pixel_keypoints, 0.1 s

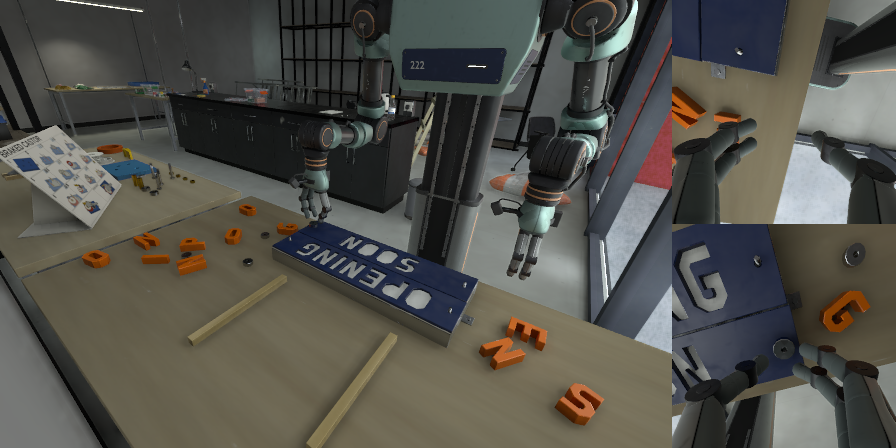R -61 -25 899, -4 88 47, -65 -38 66, 29, tips 0 -25 145, 12 25 146, -12 17 145. L 400 84 666, -2 88 47, 48 -40 78, 60, tips 0 39 146, 12 -38 146, -12 -38 147. Base. Camera 479, 3 -89 -46

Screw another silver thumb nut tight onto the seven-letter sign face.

R485415512492477507479468512t500497501i500502500m500511501 L697483500679542504679571496t500500500i500499500m500500500 B500500500
